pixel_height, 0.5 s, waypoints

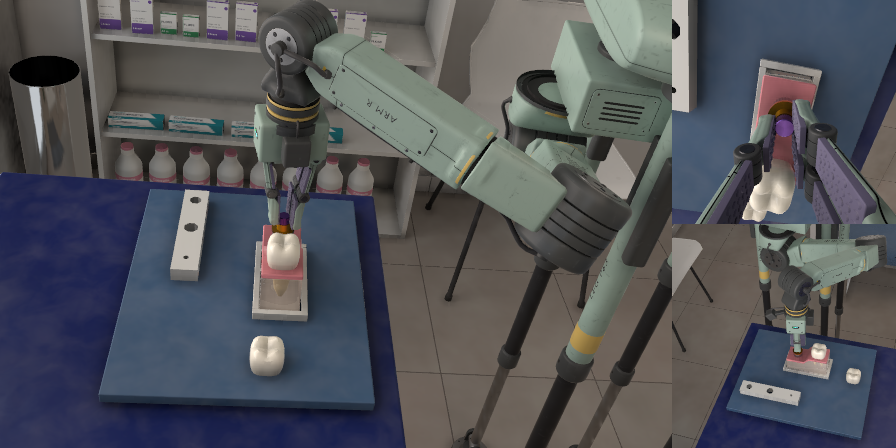R -3 604 787, 0 100 0, 97 0 23, 13. Camera 725, 7 62 78, 99 -11 0

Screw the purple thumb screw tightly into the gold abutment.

R283209121500624500487
